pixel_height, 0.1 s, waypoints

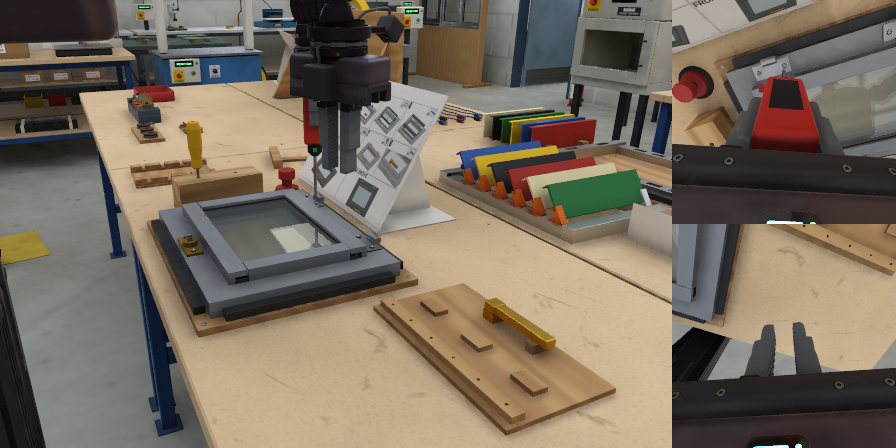R 4 185 661, 0 100 1, 77 0 -64, 17. L -43 229 1131, 0 100 -1, 6 -1 -100, 42. Base. Camera 452, 0 37 93, 100 0 0

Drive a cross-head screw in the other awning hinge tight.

R338159267 L313116224500500500490
